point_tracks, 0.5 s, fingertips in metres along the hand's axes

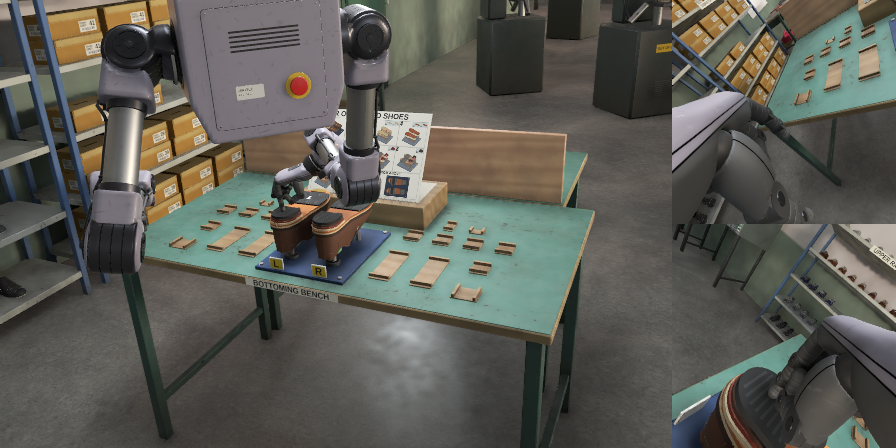R -152 -48 1819, -20 89 40, -98 -21 -2, 0, tips 21 44 80, 20 45 124, 5 44 74, -11 40 66, -27 37 60. L -486 31 1562, 2 85 53, 14 52 -84, 52, tips 14 -1 124, 25 -92 126, 5 -44 74, -11 -40 66, -27 -38 59. Base. Camera 837, -7 -91 -40
0: (289.2, 167.2, 1.771)
1: (285.3, 207.0, 1.819)
2: (278.5, 205.5, 1.818)
3 thumb: (0.021, 0.044, 0.080)
4 index: (0.020, 0.045, 0.124)
5 middle: (0.005, 0.044, 0.074)
6 ring: (-0.011, 0.040, 0.066)
7 little: (-0.027, 0.037, 0.060)
10: (127.7, 192.9, 1.498)
11: (135.3, 243.6, 1.532)
12: (138.8, 227.8, 1.592)
13 thumb: (0.014, -0.001, 0.124)
14 index: (0.025, -0.092, 0.126)
15 middle: (0.005, -0.044, 0.074)
16 ring: (-0.011, -0.040, 0.066)
17 little: (-0.027, -0.038, 0.059)
base: (0.000, 0.000, 0.000)

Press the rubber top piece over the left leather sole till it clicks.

0: (288.5, 157.1, 1.764)
1: (285.4, 197.2, 1.813)
2: (278.5, 195.8, 1.813)
4 index: (0.021, 0.048, 0.125)
7 little: (-0.027, 0.037, 0.061)
10: (127.7, 192.8, 1.497)
11: (135.3, 243.5, 1.531)
12: (138.8, 227.7, 1.591)
13 thumb: (0.015, -0.001, 0.124)
14 index: (0.024, -0.091, 0.126)
